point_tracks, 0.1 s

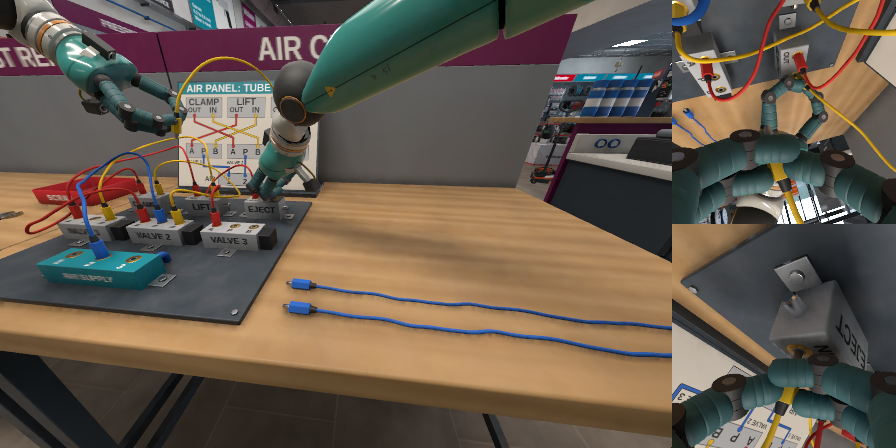R -133 -75 482, -38 38 84, -60 59 -54, 0, tips 0 -9 131, 12 -1 128, -12 12 131. L -263 -165 375, 74 55 39, 13 -69 71, 0, tips 0 8 130, 12 1 128, -12 -13 131. Base. Head 0 26. Camera 1059, 0 -90 -43
0: (284.1, 152.4, 0.381)
1: (276.8, 186.0, 0.487)
2: (269.8, 190.7, 0.476)
3: (0.000, -0.009, 0.131)
4: (0.012, -0.001, 0.128)
5: (-0.012, 0.012, 0.131)
10: (95.0, 65.7, 0.329)
11: (181.7, 122.1, 0.382)
12: (174.1, 126.6, 0.368)
13: (0.000, 0.008, 0.130)
14: (0.012, 0.001, 0.128)
15: (-0.012, -0.013, 0.131)
base: (0.000, 0.000, 0.000)
head: (0.001, 0.449)

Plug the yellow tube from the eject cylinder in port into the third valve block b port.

0: (285.5, 155.0, 0.379)
1: (278.0, 188.3, 0.485)
2: (271.0, 193.1, 0.475)
3: (0.000, 0.001, 0.126)
4: (0.012, -0.004, 0.125)
5: (-0.012, -0.004, 0.120)
10: (95.2, 66.0, 0.329)
11: (181.8, 122.4, 0.382)
12: (174.3, 126.8, 0.368)
13: (0.000, -0.002, 0.124)
14: (0.012, 0.005, 0.125)
15: (-0.012, 0.004, 0.120)
